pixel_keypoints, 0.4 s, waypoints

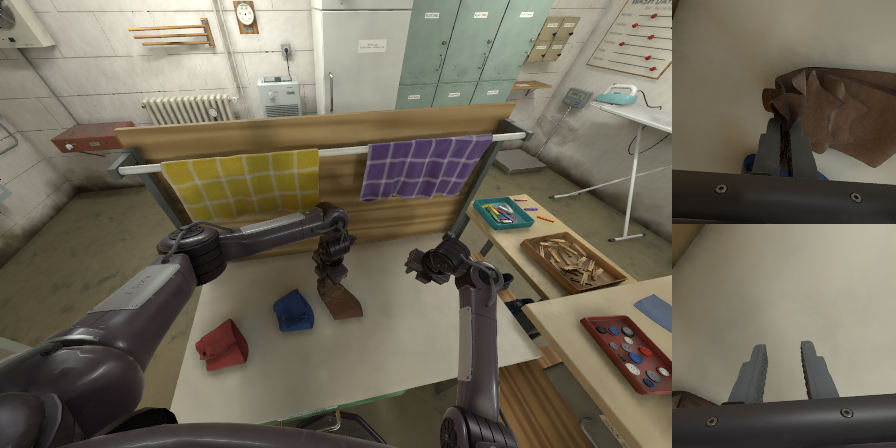R 249 156 711, -7 40 91, 87 47 -14, 30. L -31 176 740, -13 59 80, 64 66 -39, 6. Base. Head 9 45. Camera 1524, 0 -71 -71

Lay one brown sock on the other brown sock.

R594559500 L511583441502600464499593456 B500500500
